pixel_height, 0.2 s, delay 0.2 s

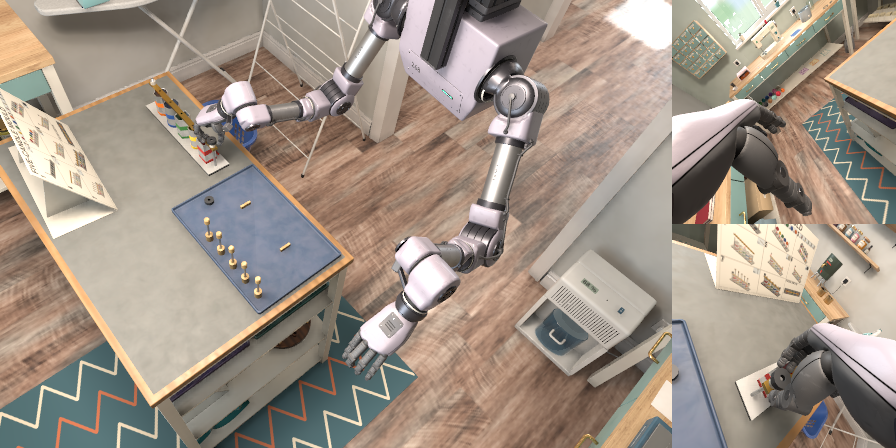R -283 1159 1100, 0 100 1, -97 0 26, 35, tips 15 22 124, 23 72 125, 5 72 125, -12 42 60, -27 37 56. L 165 1000 393, 0 100 0, 81 0 59, 96, tips 15 12 123, 26 -105 124, 5 -106 125, -16 -106 122, -40 -102 103. Base. Camera 1292, 7 82 57, 100 -9 0

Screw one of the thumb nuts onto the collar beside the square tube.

R211139134499402499500t500500500i500500500m500500500r500499505l500500503 L370343293500500500500
